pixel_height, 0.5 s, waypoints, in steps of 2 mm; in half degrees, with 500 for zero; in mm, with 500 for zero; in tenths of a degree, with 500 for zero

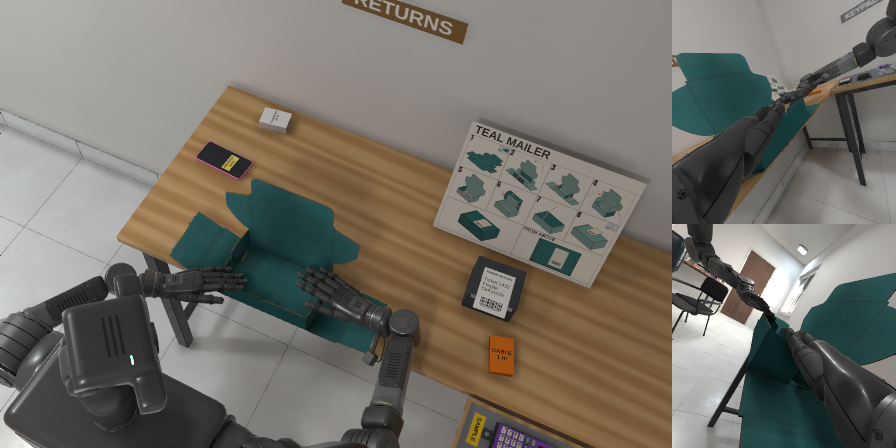R 42 1451 656, -55 80 23, -65 -59 49, 29, tips 55 104 74, 27 144 96, 4 153 102, -18 145 97, -38 125 83. L -212 1434 648, 58 79 -20, -81 52 -28, 28, tips 56 -104 74, 26 -143 97, 4 -151 106, -17 -142 101, -40 -122 85. Base. Camera 2257, 4 85 53, 100 -5 0

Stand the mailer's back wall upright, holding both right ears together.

R321312398500499498501t500501500i500500500m500500500r500500500l497494506 L213303430502499498501t499501501i500500500m500497496r499497495l500506506 B500500500
